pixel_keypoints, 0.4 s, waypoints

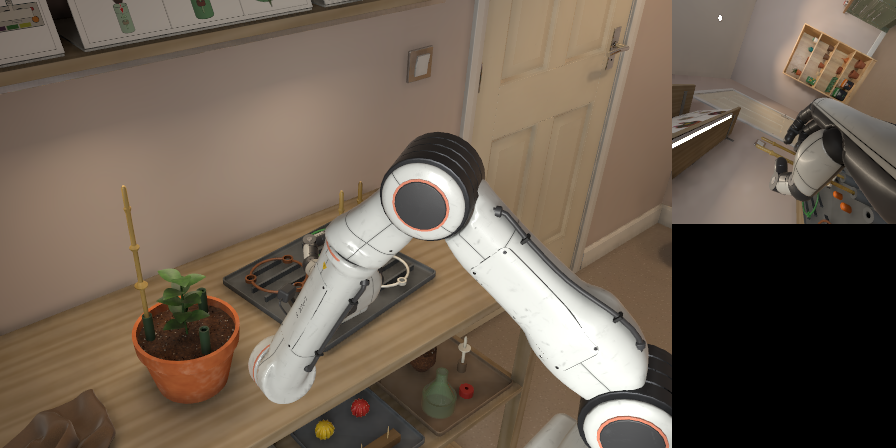R 6 12 1198, -17 -70 70, 98 -9 15, 15, tips 24 41 155, 24 93 156, 9 61 105, -14 57 94, -31 56 85. Camera 887, 1 -85 -52

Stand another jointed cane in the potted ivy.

R519575521500502521516501520t500500500i500500500m500500500r500500500l500500500
